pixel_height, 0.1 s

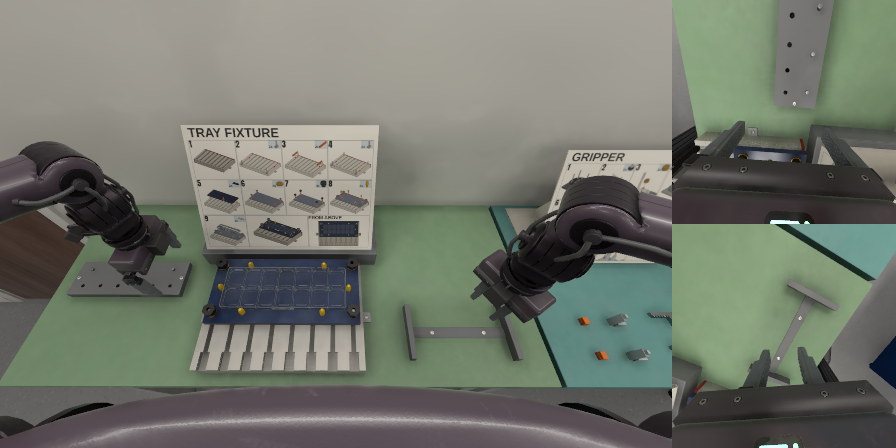R 301 539 193, 0 100 0, 52 0 -86, 38. L -380 554 283, 1 100 0, 1 0 100, 110. Base. Head 0 54. Camera 675, 0 81 59, 100 0 0

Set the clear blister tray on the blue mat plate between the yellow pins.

R485303136 L165246130500500501500 B500500500
